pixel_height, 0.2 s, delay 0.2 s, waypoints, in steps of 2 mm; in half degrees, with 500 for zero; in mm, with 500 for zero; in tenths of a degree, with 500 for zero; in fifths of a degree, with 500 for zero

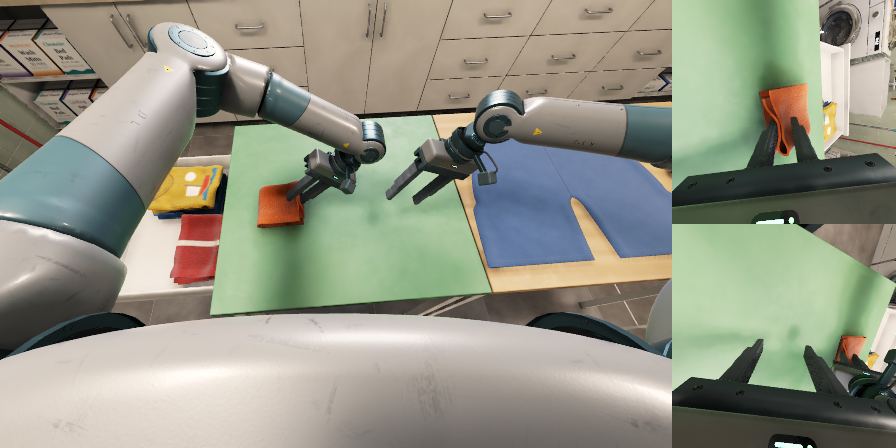R 172 555 357, -42 90 -5, -90 -43 -10, 75. L -111 606 385, -69 72 -8, -71 -70 -8, 26. Base. Head 0 63. Camera 1465, 0 89 45, 100 0 0

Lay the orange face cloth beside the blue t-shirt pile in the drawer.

R404195455 L303194433500501500500 B500500500 E499499
